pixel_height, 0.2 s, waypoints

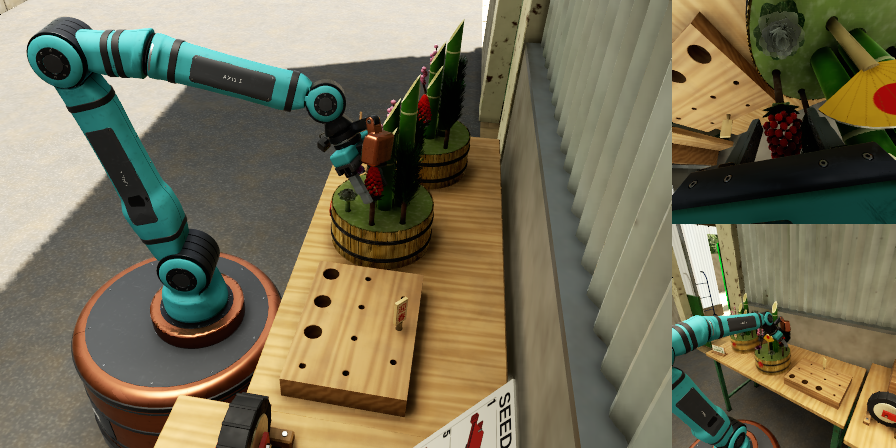R 84 759 1090, 48 84 -27, 49 0 87, 63. Camera 971, 0 62 79, 100 0 0

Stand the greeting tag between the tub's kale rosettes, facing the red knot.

R372186219
